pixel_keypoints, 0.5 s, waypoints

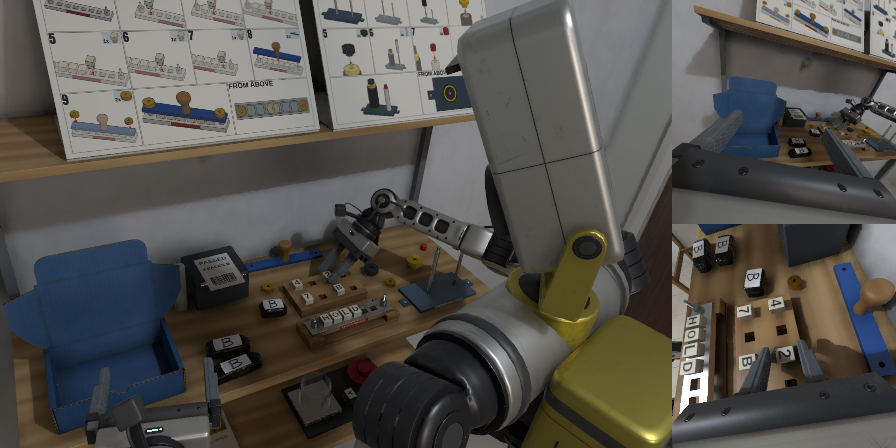R -17 113 1214, -63 77 10, -49 -50 72, 37. L -219 186 639, -26 -47 84, 96 -3 29, 110. Base. Camera 774, 9 -85 -52

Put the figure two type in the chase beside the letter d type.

R524513501494575512490568490 L319846498 B500500500
